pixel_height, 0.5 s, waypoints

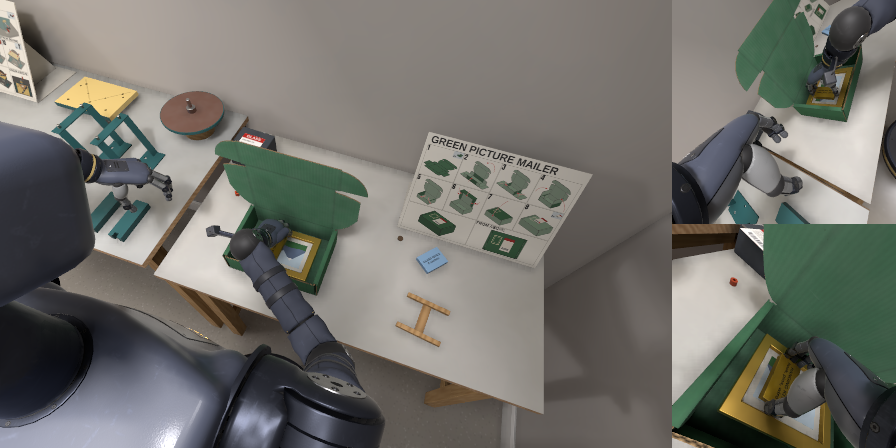R -151 852 446, 0 100 0, 30 0 95, 72, tips 17 6 126, 20 94 126, 4 94 125, -13 93 121, -28 92 108. L -415 663 458, 0 100 -1, -86 0 -52, 64, tips 15 -7 125, 23 -86 125, 6 -86 125, -10 -40 66, -22 -39 60. Base. Camera 885, 4 85 52, 100 -4 0

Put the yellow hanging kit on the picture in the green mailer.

R270243039500500500485t500544491i500477500m500486499r500494500l500500500 L149200221500500500499t500500500i500500500m500500499r500500500l500500500 B500500500
